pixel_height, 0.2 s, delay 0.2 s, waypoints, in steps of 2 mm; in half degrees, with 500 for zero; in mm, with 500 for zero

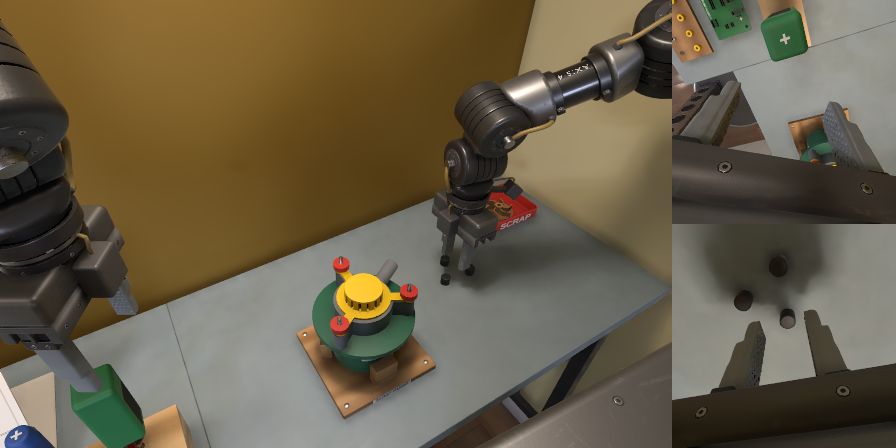R 199 568 570, 0 100 0, 47 0 -88, 36. L -233 339 241, 0 100 0, 3 0 100, 74. Camera 1432, -3 65 76, 100 4 0

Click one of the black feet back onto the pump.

R449266422500500500500 L105338547500500500500
